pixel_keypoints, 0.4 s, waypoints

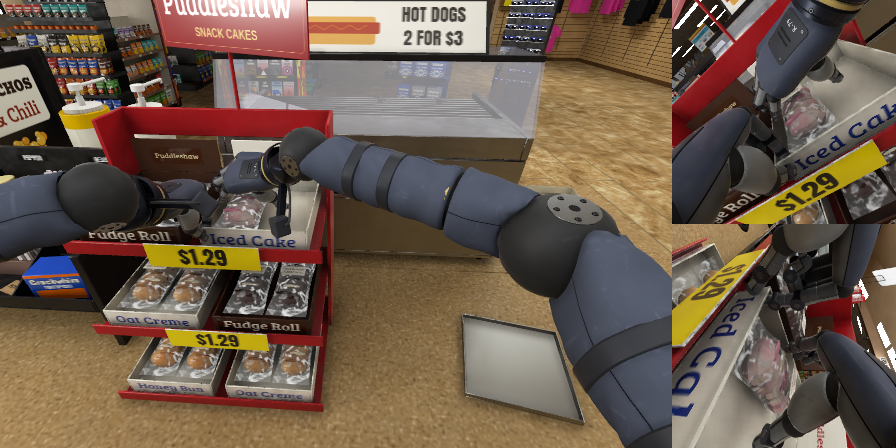R -159 -45 643, -6 27 96, -99 -16 -2, 96, tips 15 -13 123, 21 106 124, 4 106 125, -12 107 122, -28 104 102. L -224 12 571, 2 62 79, -7 79 -62, 0, tips 15 -39 124, 16 -54 125, 6 -44 67, -10 -41 60, -22 -40 54. Camera 752, 0 -83 -56

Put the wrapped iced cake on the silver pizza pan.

R406442532448484526389469527t500505501i500495501m500495500r500495500l500498502 L341433499t500495499i501505498m500500500r500500500l500500500
